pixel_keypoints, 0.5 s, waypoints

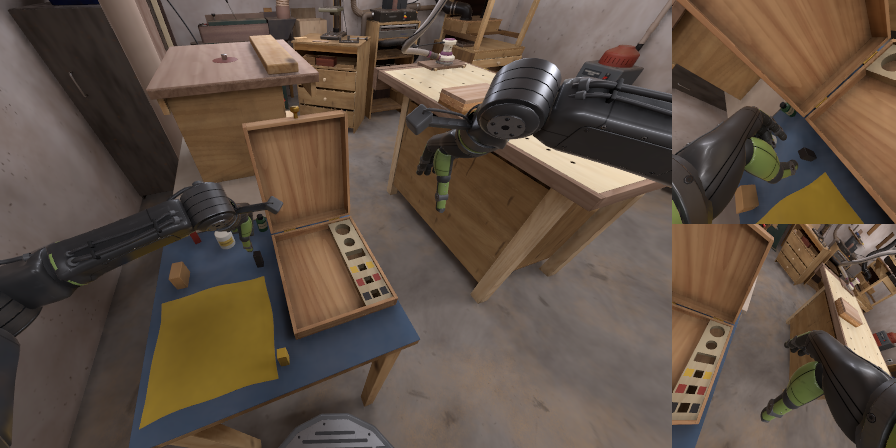R 189 -75 494, 1 71 71, -3 -71 71, 96, tips 15 -12 123, 21 106 124, 4 106 125, -13 107 122, -28 104 102. L -213 37 616, -1 71 70, 18 69 -70, 22, tips 15 -21 125, 15 -72 125, 6 -43 75, -10 -40 66, -21 -39 60. Base. Camera 575, 0 -70 -71

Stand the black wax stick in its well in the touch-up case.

R612354499 L409496581420551577420536565t500500500i500500500m500500500r499500500l500500500 B500500500
